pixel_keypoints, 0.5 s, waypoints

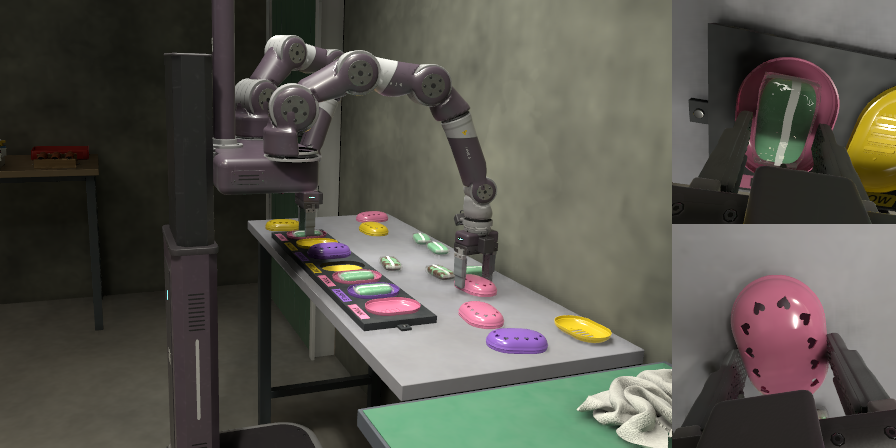R 332 135 1589, -2 97 24, -88 9 -46, 73. L -90 16 1995, -3 97 23, 33 23 -92, 55. Base. Camera 520, 3 -97 -23

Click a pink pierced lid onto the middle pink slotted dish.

R620479492626547497605557487 L487429495493492495479484496 B500500500
